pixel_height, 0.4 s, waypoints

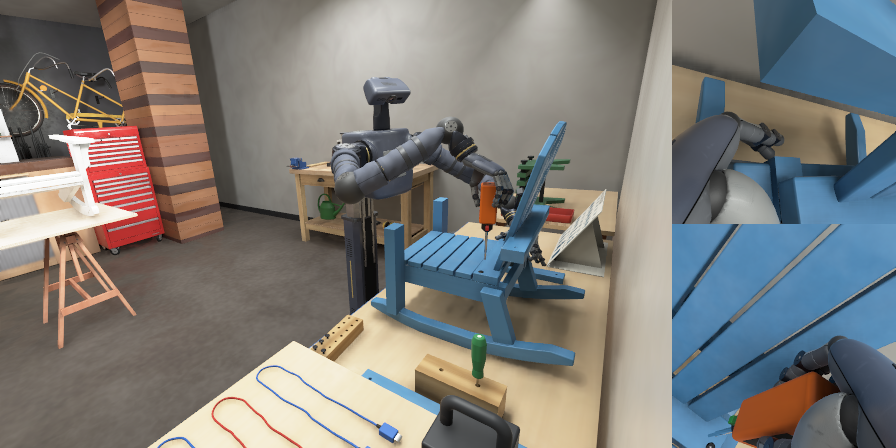R 396 241 865, -3 99 -10, 85 -3 -53, 37, tips 15 20 125, 21 71 126, 5 74 125, -14 64 121, -27 68 109. L 588 462 1047, -69 40 -61, -73 -36 58, 96, tips 18 22 119, 21 -104 125, 4 -97 126, -17 -140 103, -37 -120 88. Base. Camera 664, -2 30 95, 100 7 0

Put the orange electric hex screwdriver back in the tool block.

R486208409500511500485t501529492i499485496m500487496r500498499l500500500 L516248201500500500500t498496501i500498500m500500500r500500500l500500500 B500500500
